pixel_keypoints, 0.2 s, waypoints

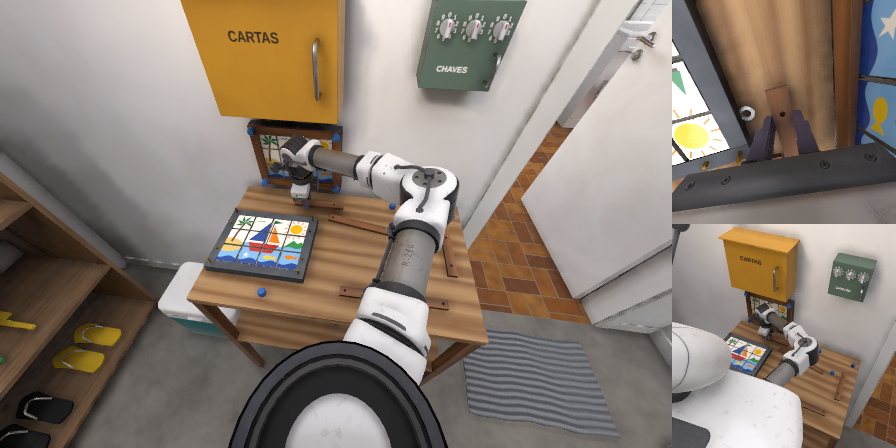R -96 -76 842, 2 49 87, 13 -87 49, 25. Base. Camera 631, 0 -65 -76

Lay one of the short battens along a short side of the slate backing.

R408437394422480413427473396 B500500500
